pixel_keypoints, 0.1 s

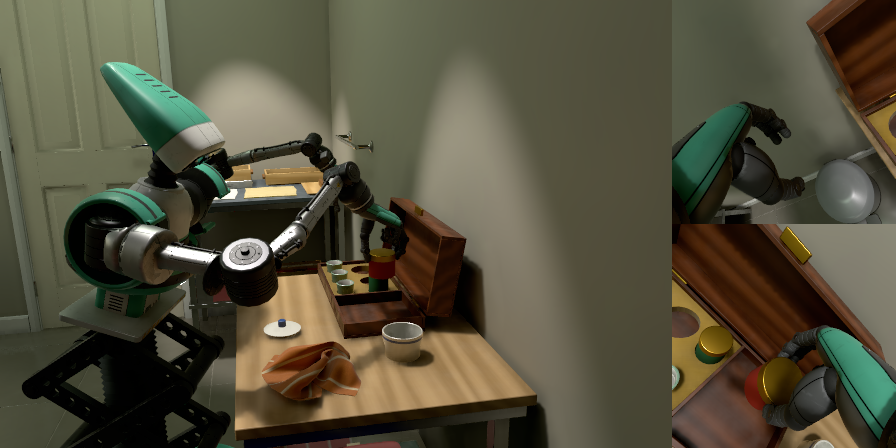R 107 71 1321, 2 97 24, 93 -11 36, 55, tips 15 10 124, 24 81 125, 6 81 126, -10 42 56, -22 42 51. L 38 -52 1741, 3 97 24, -97 9 -22, 51, tips 15 -14 125, 24 -80 126, 6 -80 126, -10 -41 66, -22 -39 59. Base. Camera 547, -3 -97 -24

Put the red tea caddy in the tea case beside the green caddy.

R542461545531536544552531543t501521497i499491499m500487497r500500501l501499501 L510415500499475499524471501t500500500i500499500r500500499l501500499 B500500500
